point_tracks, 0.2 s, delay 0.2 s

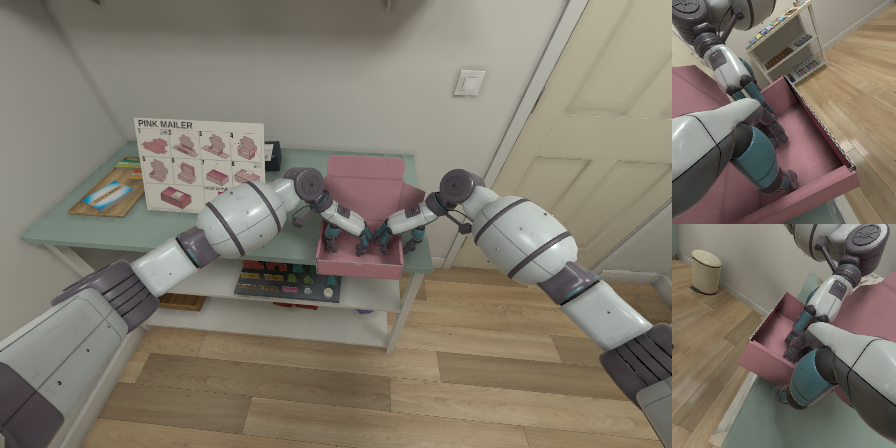R 183 72 825, -1 68 73, -100 -7 5, 37, tips 22 37 153, 30 95 154, 6 95 154. L 32 74 838, 0 68 73, -100 -6 6, 52, tips 21 -22 153, 30 -94 154, 6 -94 154. Base. Head 6 47. Camera 1484, 0 -69 -73
0: (405.1, 219.4, 0.737)
1: (407.2, 248.4, 0.824)
2: (387.5, 246.9, 0.827)
3: (0.022, 0.037, 0.153)
4: (0.030, 0.095, 0.154)
5: (0.006, 0.095, 0.154)
10: (347.0, 219.9, 0.751)
11: (333.7, 246.9, 0.840)
12: (357.9, 248.6, 0.836)
13: (0.021, -0.022, 0.153)
14: (0.030, -0.094, 0.154)
15: (0.006, -0.094, 0.154)
base: (0.000, 0.000, 0.000)
head: (0.101, 0.818)

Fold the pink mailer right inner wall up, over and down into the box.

0: (405.1, 219.4, 0.741)
1: (406.6, 248.3, 0.827)
2: (388.2, 247.0, 0.830)
3: (0.021, 0.041, 0.153)
5: (0.006, 0.094, 0.154)
10: (347.4, 224.0, 0.762)
11: (332.8, 250.1, 0.851)
12: (358.4, 251.9, 0.848)
13: (0.022, -0.021, 0.154)
14: (0.029, -0.104, 0.156)
